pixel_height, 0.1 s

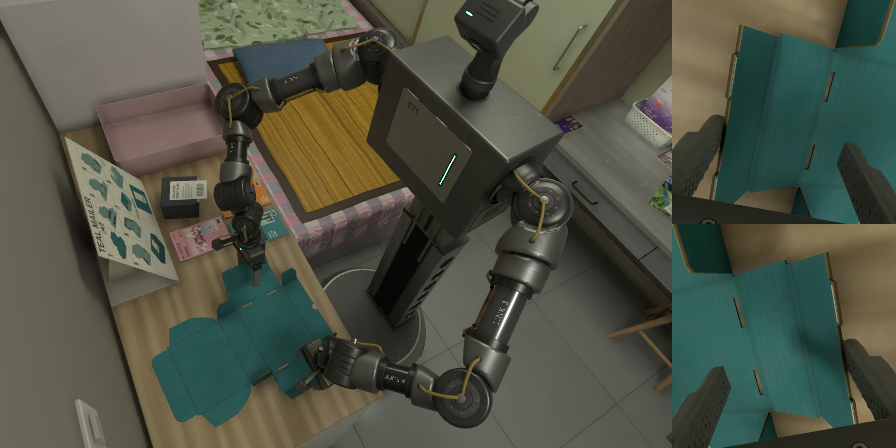R -96 1149 603, 2 97 -25, -55 22 81, 84. L 90 1150 328, -22 97 11, -53 -22 82, 85. Base. Camera 1227, 11 82 57, 99 -14 0

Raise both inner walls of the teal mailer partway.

R251274093496499498499 L305361093504501503499 B500500500
